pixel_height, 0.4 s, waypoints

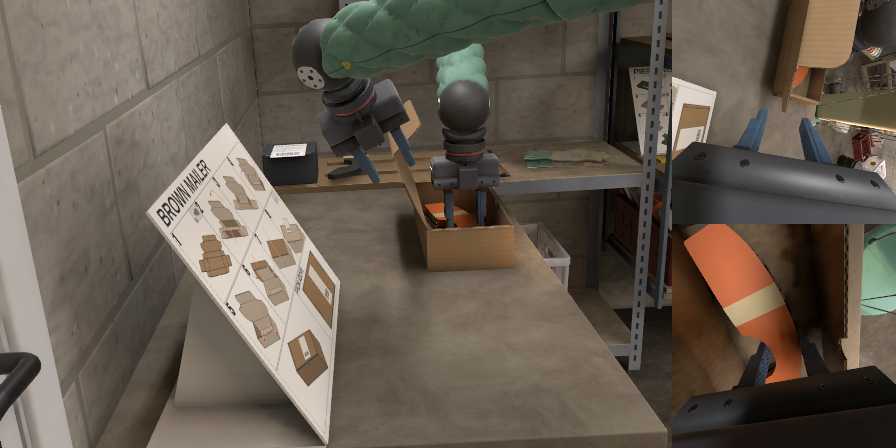R 199 432 1224, 0 100 0, 100 0 -2, 41. L 61 266 1030, 38 82 43, 91 -41 -4, 45. Base. Camera 463, -2 32 95, 100 6 0

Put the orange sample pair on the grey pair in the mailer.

R464226027500500500490 L390165197 B500500500
